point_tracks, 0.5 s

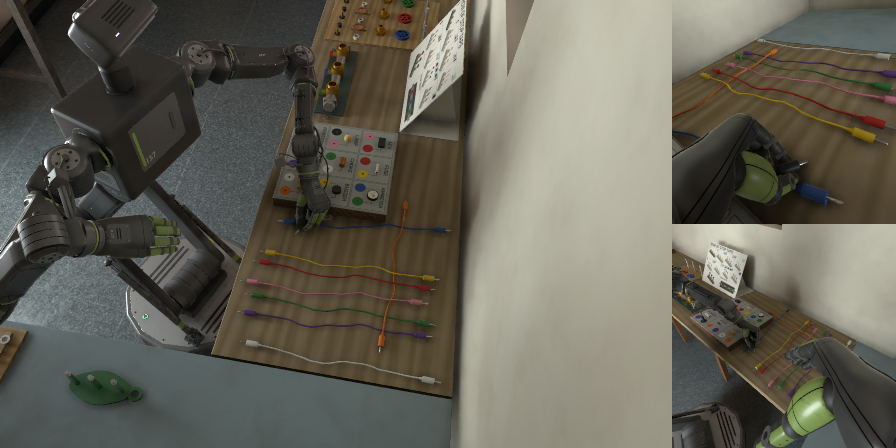R -377 16 1050, -10 11 99, 98 -13 12, 96, tips 15 -12 123, 21 106 124, 4 106 125, -13 107 122, -28 104 102. L -93 3 1515, -36 77 53, -67 -60 43, 2, tips 15 -34 124, 16 -58 126, 6 -44 72, -10 -41 64, -22 -40 58. Base. Camera 1247, 2 -59 -81
0: (124.8, 224.4, 0.931)
1: (111.7, 235.0, 1.043)
2: (172.5, 227.0, 1.057)
3: (0.015, -0.012, 0.123)
4: (0.021, 0.106, 0.124)
5: (0.004, 0.106, 0.125)
6: (-0.013, 0.107, 0.122)
7: (-0.028, 0.104, 0.102)
10: (316.4, 190.1, 1.452)
11: (299.4, 221.8, 1.519)
12: (304.5, 226.6, 1.510)
13: (0.015, -0.034, 0.124)
14: (0.016, -0.058, 0.126)
15: (0.006, -0.044, 0.072)
16: (-0.010, -0.041, 0.064)
17: (-0.022, -0.040, 0.058)
base: (0.000, 0.000, 0.000)

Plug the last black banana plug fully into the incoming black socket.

0: (124.8, 224.3, 0.931)
1: (111.8, 235.0, 1.043)
2: (172.6, 227.0, 1.057)
10: (316.2, 186.6, 1.441)
11: (299.3, 219.0, 1.508)
12: (303.9, 223.3, 1.500)
13: (0.015, -0.040, 0.123)
14: (0.017, -0.050, 0.123)
15: (0.006, -0.044, 0.067)
16: (-0.010, -0.041, 0.060)
17: (-0.021, -0.040, 0.054)
